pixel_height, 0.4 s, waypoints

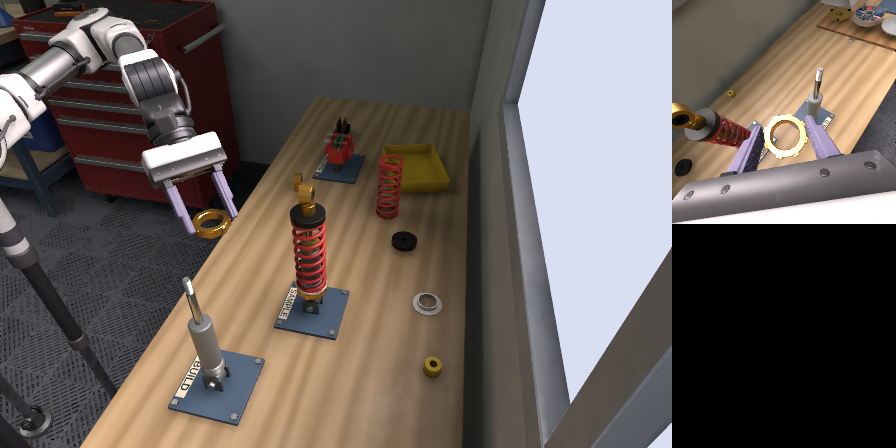R -191 415 521, 40 71 -58, -82 0 -57, 57. Base. Camera 678, 0 63 77, 100 0 0

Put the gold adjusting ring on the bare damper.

R183248289500495500490 B500500500
